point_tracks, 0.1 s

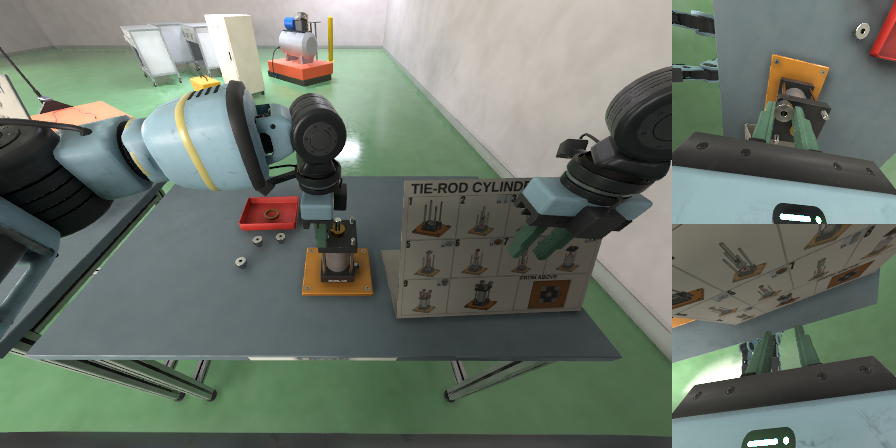R 311 42 360, -1 70 71, 100 7 -6, 30. L -27 21 442, 0 71 71, 2 -71 71, 25. Base. Head 0 45. Camera 504, 0 -71 -71
0: (589.2, 188.1, 0.274)
1: (512.2, 247.7, 0.361)
2: (544.9, 250.1, 0.358)
10: (318.1, 183.2, 0.358)
11: (322.0, 225.7, 0.458)
12: (320.5, 242.6, 0.427)
base: (0.000, 0.000, 0.000)
head: (0.005, 0.786)

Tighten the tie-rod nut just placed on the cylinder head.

0: (589.2, 187.9, 0.274)
1: (512.2, 247.5, 0.361)
2: (544.9, 249.9, 0.358)
10: (318.2, 183.7, 0.358)
11: (324.1, 231.0, 0.449)
12: (318.4, 237.4, 0.437)
